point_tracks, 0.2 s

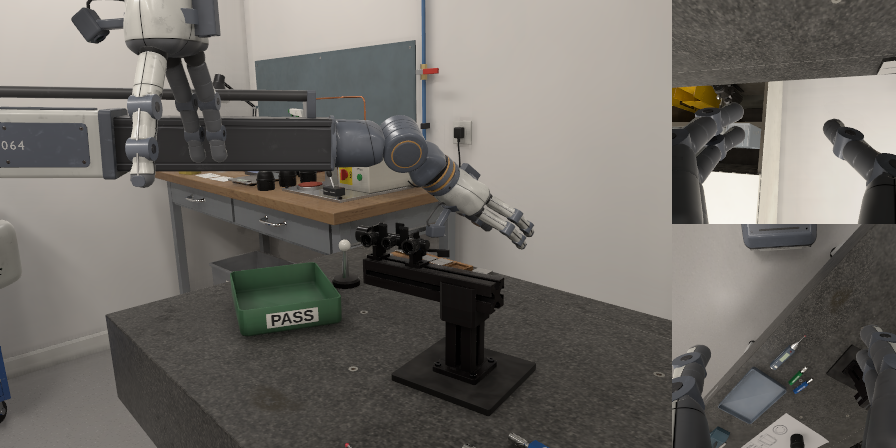R -141 -61 501, 4 97 24, 12 -24 96, 126, tips 0 -75 146, 12 74 147, -12 74 147. L 272 9 903, 73 51 46, -42 -20 89, 69, tips 0 44 146, 12 -43 147, -12 -43 147. Camera 404, -4 -97 -24
0: (163.7, 14.5, 0.472)
1: (142.2, 166.6, 0.430)
2: (206.7, 146.5, 0.571)
3: (0.000, -0.075, 0.146)
4: (0.012, 0.074, 0.147)
5: (-0.012, 0.074, 0.147)
10: (455.5, 189.3, 0.847)
11: (483.7, 223.3, 0.942)
12: (521.6, 234.7, 0.863)
13: (0.000, 0.044, 0.146)
14: (0.012, -0.043, 0.147)
15: (-0.012, -0.043, 0.147)

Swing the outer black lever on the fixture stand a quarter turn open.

0: (163.4, 14.5, 0.472)
1: (142.0, 166.7, 0.430)
2: (206.6, 146.5, 0.571)
10: (452.2, 202.2, 0.849)
11: (478.3, 238.2, 0.944)
12: (515.9, 251.1, 0.864)
